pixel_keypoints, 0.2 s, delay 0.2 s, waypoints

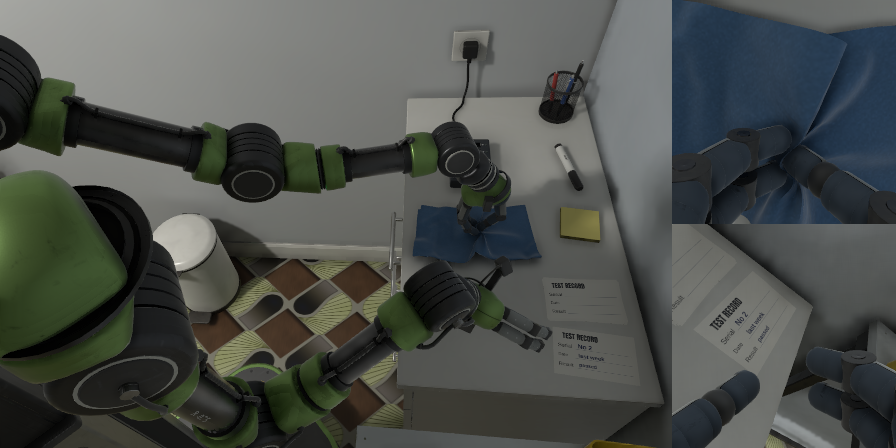R 316 172 817, 86 42 30, 20 26 -94, 27, tips 0 -23 145, 12 21 146, -12 21 147. L 291 3 1044, 8 58 81, 99 1 -11, 0, tips 0 8 145, 12 -5 147, -12 -5 147. Camera 1480, -11 -58 -81

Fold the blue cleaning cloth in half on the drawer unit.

R636616501686648498700666504t500500500i500500500m500500500 L648442495t500489495i500508496m500508497
